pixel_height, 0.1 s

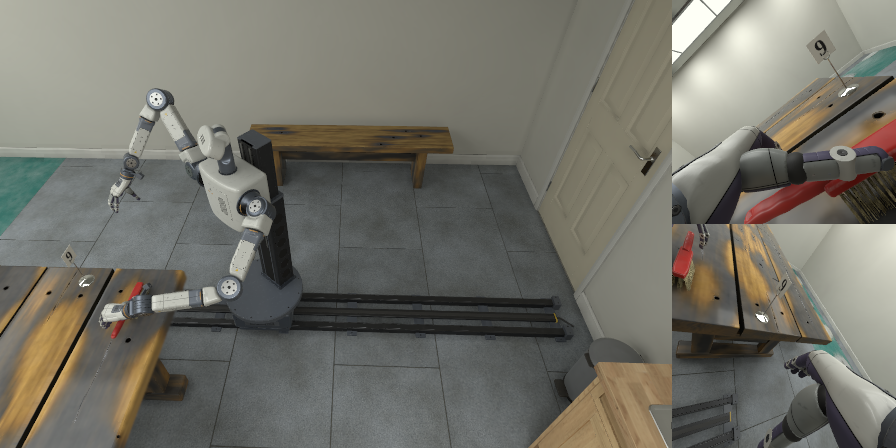R -1031 1352 1502, 0 100 0, -67 0 -74, 96, tips 15 -12 123, 21 106 124, 4 106 125, -13 107 122, -28 104 102. L -912 1450 914, -42 91 2, 91 42 -4, 46, tips 113 7 64, 21 -54 125, 4 -55 126, -12 -55 122, -28 -57 109. Base. Camera 1523, -1 71 71, 100 1 0

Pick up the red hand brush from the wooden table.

R126203171 L116324038500500500499t500500500i500500500m500500500r500500500l500500500 B500500500
